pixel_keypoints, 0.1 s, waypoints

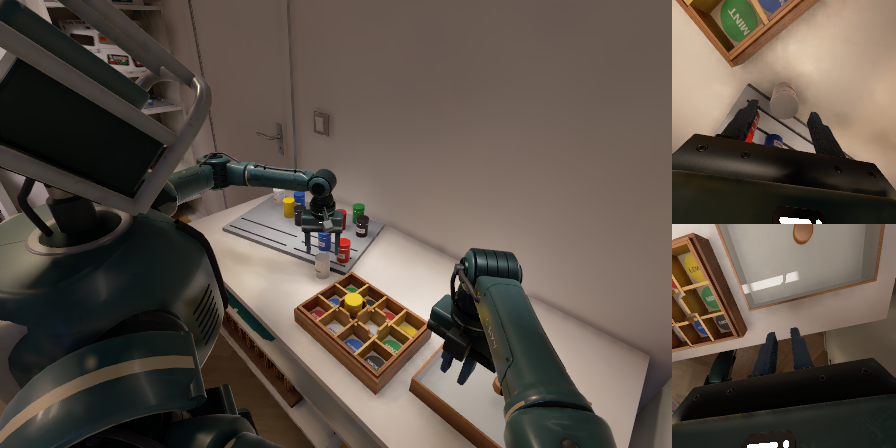R 197 241 543, -2 85 53, 70 39 -60, 20. L -38 74 945, -2 85 53, -100 -4 3, 69. Base. Camera 1500, 2 -85 -53

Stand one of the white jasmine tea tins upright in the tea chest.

R635641500607704500628728500 L486494515470545514501548514 B499500500
